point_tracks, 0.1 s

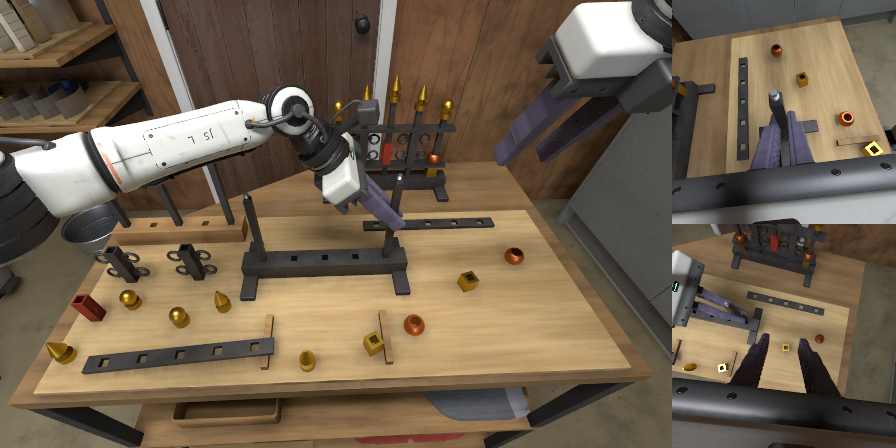R 230 -88 374, -5 33 94, 99 -9 8, 44. L 102 -9 539, 64 51 57, 4 72 -70, 12. Base. Head -3 46. Camera 531, 0 -70 -72
0: (615.2, 71.2, 0.261)
1: (500.2, 151.7, 0.371)
2: (550.5, 148.1, 0.377)
10: (351.3, 176.6, 0.471)
11: (395.3, 224.4, 0.528)
12: (392.2, 211.5, 0.550)
base: (0.000, 0.000, 0.000)
head: (-0.053, 0.801)

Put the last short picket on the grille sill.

0: (615.0, 71.0, 0.261)
1: (500.0, 151.6, 0.371)
2: (550.3, 147.9, 0.377)
10: (351.7, 178.5, 0.474)
11: (394.3, 223.9, 0.535)
12: (392.4, 215.8, 0.549)
head: (-0.050, 0.801)
